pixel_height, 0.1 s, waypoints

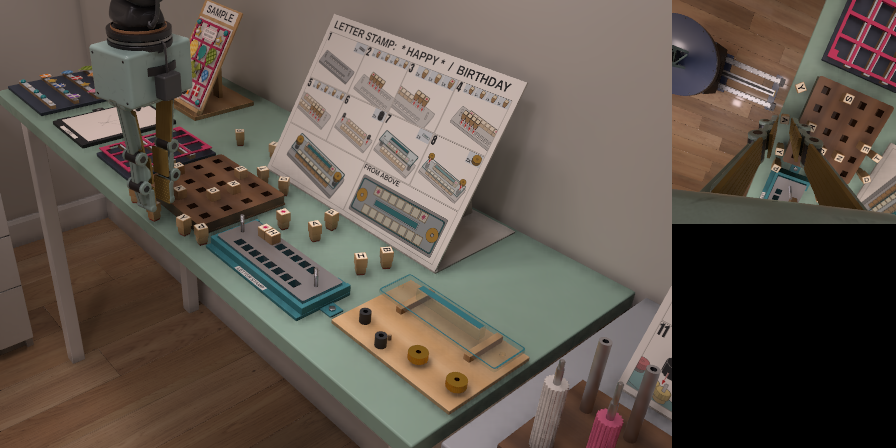R -264 560 1009, 0 100 0, 58 0 81, 24. Camera 615, 2 52 86, 100 -4 0

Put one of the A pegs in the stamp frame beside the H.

R155195047501501499501
